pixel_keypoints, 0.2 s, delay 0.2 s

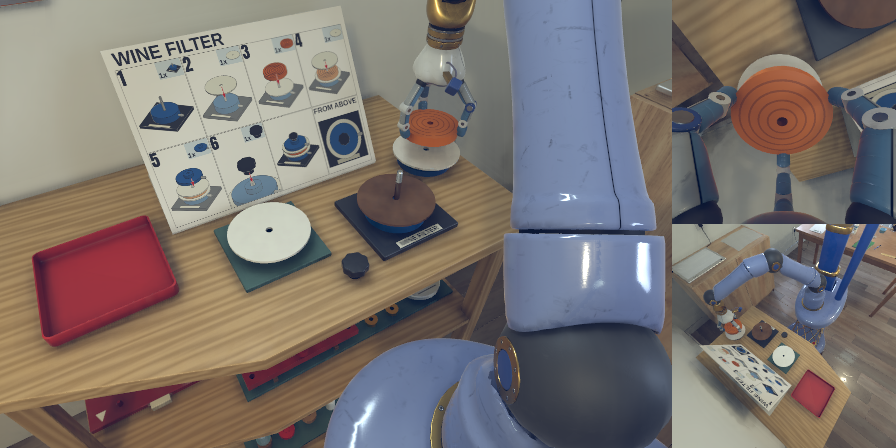R 180 -197 815, -1 72 70, -90 -31 31, 103, tips 0 -62 147, 51 29 147, -50 28 147. Base. Camera 526, 0 -71 -70

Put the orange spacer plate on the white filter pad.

R600289547615383547564362539t500507500i490494499m510496499 B500500500
